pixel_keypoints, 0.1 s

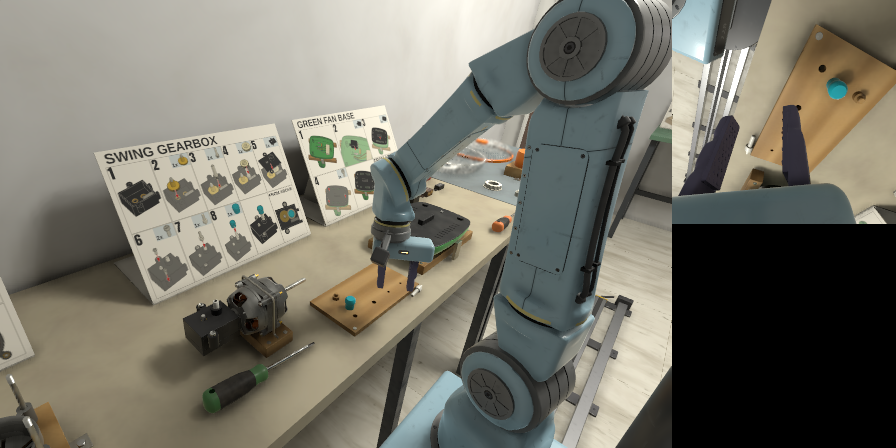R 89 105 706, -8 94 32, -99 -10 5, 43. Base. Camera 509, 7 -88 -47

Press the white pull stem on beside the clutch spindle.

R570496532575587532544574553 B500500500
